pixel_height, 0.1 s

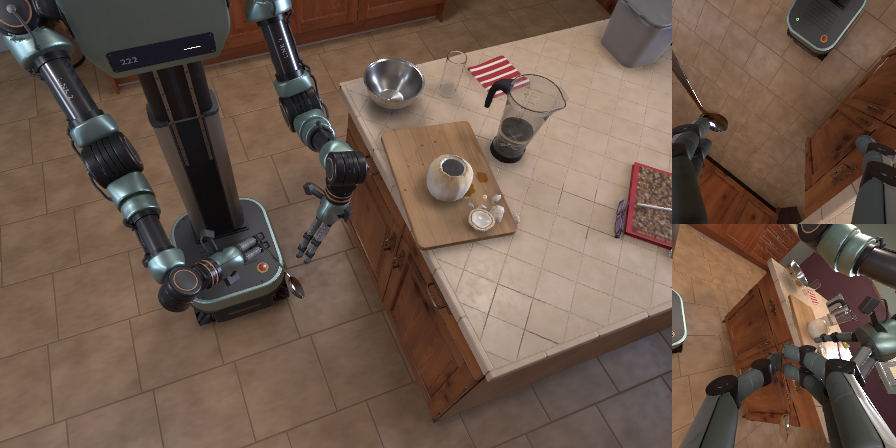R -141 1016 561, 56 44 70, 64 -76 -3, 0, tips 0 -10 145, 12 6 146, -12 5 146. L 10 1043 598, -16 98 -12, 58 19 79, 126, tips 0 85 139, 12 -84 140, -12 -85 139. Camera 1234, 3 85 52, 100 -3 0

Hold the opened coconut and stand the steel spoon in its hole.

R260237262515507508500t500514494i500489495m500490495 L341223191498491485500t500504498i500496498m500497498
